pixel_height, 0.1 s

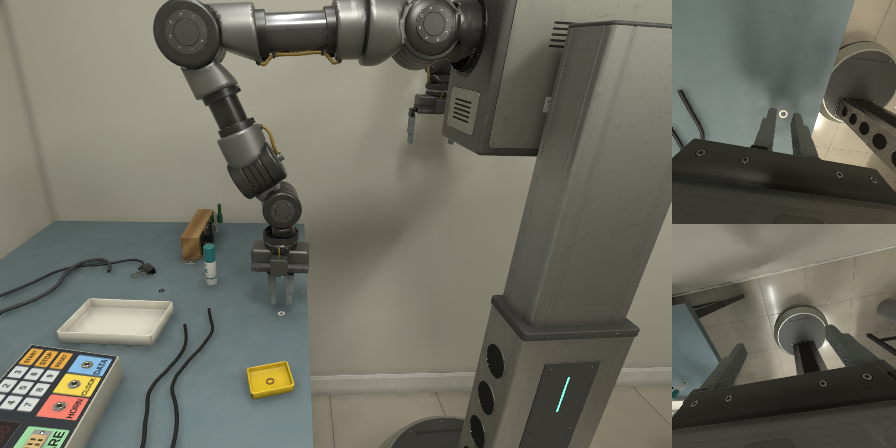R 282 219 1170, 0 100 0, 99 0 12, 110. L -90 477 724, 0 100 3, 100 0 1, 21. Base. Camera 514, 2 39 92, 100 -5 0

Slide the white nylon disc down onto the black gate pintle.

R430138295 L280301026 B500500500
